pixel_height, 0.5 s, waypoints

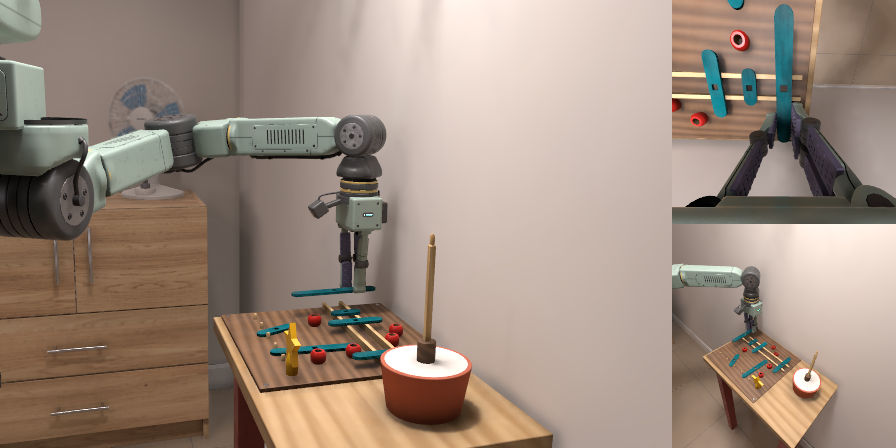R 42 299 1102, 0 100 0, -34 0 94, 17. Base. Camera 353, 0 18 98, 100 -3 0

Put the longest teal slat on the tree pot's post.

R375231157500436501493 B500500500
